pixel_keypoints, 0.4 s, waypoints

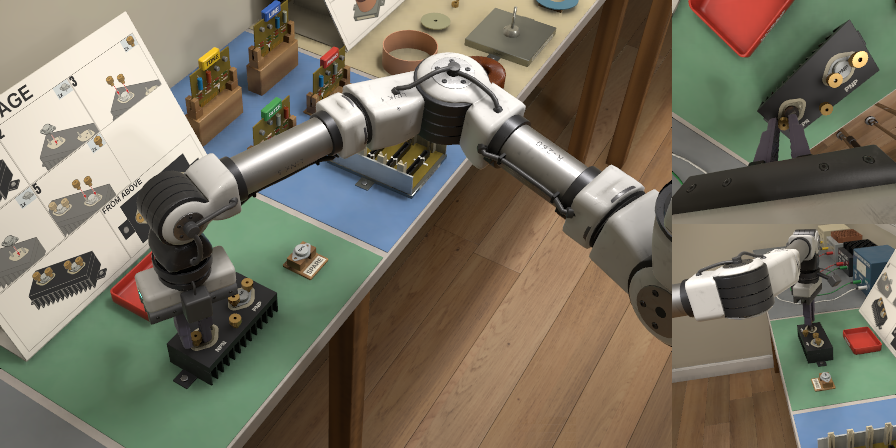R -180 140 1158, -1 71 71, 90 -31 31, 15. Base. Camera 984, 1 -71 -71

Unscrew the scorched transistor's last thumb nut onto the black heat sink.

R349568500358671499362652502
